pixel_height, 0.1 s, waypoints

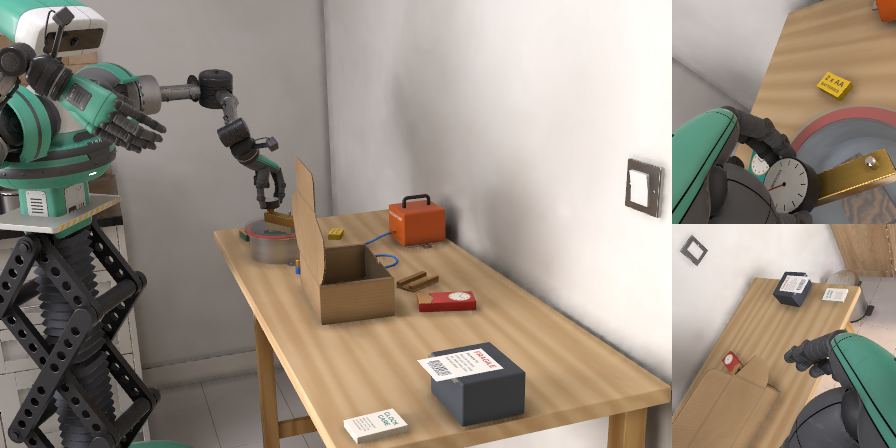R -350 203 1376, 57 45 69, 60 35 -72, 96, tips 15 -12 123, 21 106 124, 4 106 125, -13 107 122, -28 104 102. L -192 520 1961, 1 100 -1, -53 0 -85, 44, tips 15 -16 125, 24 -75 126, 6 -76 126, -10 -40 66, -21 -39 60. Base. Camera 659, -1 29 96, 100 4 0

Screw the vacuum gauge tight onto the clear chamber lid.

R141116455500500500500 L269200137500501501485t502478495i498509498m500508497r500500497l500500498 B500500500
